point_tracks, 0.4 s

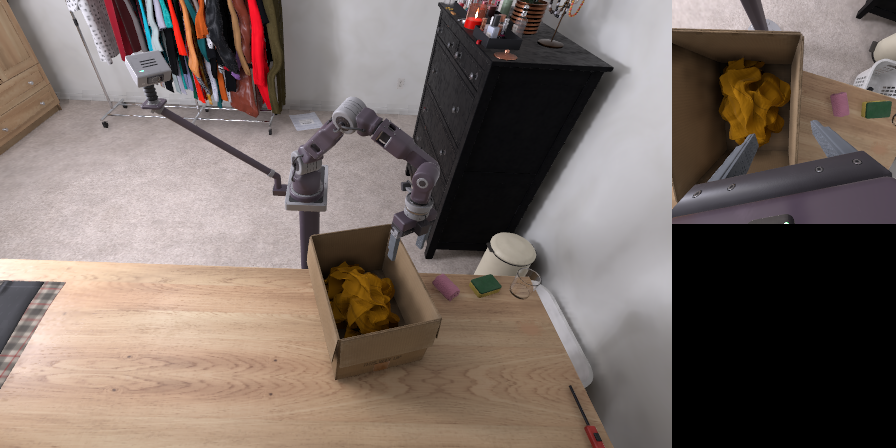R 204 74 1006, -4 72 69, 88 -30 37, 90. Camera 1038, 4 -72 -69
0: (413.3, 218.3, 0.923)
1: (389.7, 254.9, 0.985)
2: (420.1, 242.4, 1.026)

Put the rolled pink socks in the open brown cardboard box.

0: (447.1, 214.0, 0.964)
1: (421.7, 250.6, 1.024)
2: (452.2, 237.0, 1.068)
